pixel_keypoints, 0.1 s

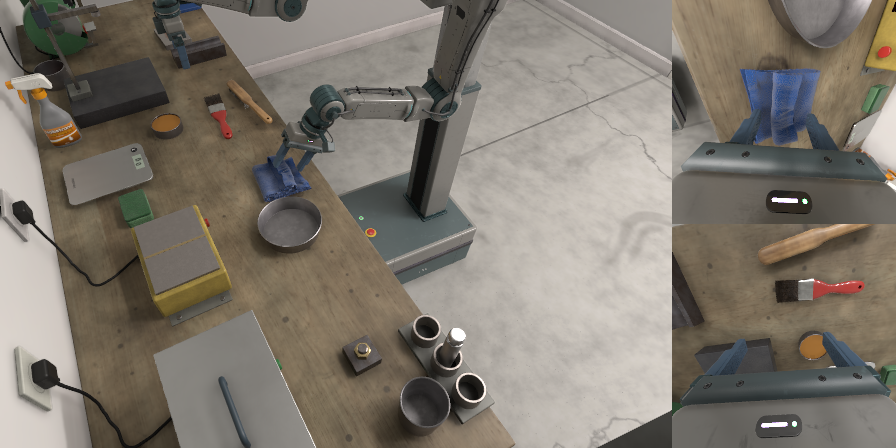R -455 -499 1317, 0 62 79, 42 71 -56, 110. L -127 -161 1213, -51 63 58, -79 -6 -62, 65. Camera 910, 0 -62 -79

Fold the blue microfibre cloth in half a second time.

R333186500 L457352474431407492466404486
